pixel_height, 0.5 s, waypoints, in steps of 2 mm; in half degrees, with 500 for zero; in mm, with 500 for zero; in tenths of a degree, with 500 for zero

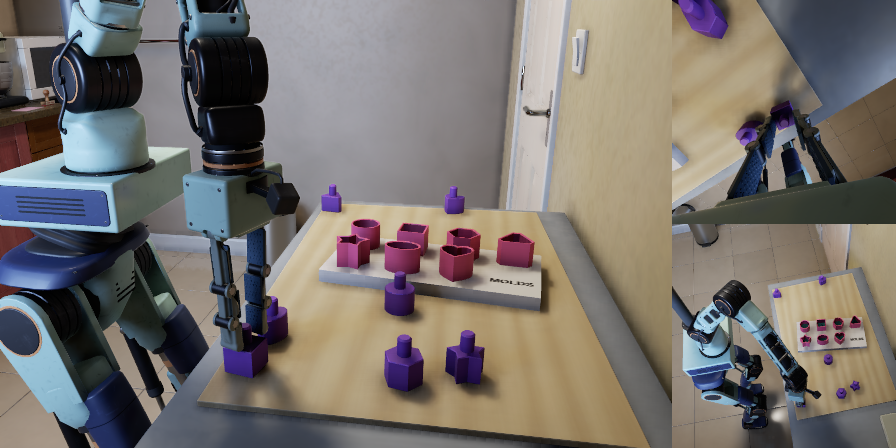R -108 324 593, 0 100 0, -51 0 -86, 32. Base. Camera 1251, 0 33 95, 100 1 0

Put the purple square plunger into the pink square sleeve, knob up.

R243322463500500500469 B500500500
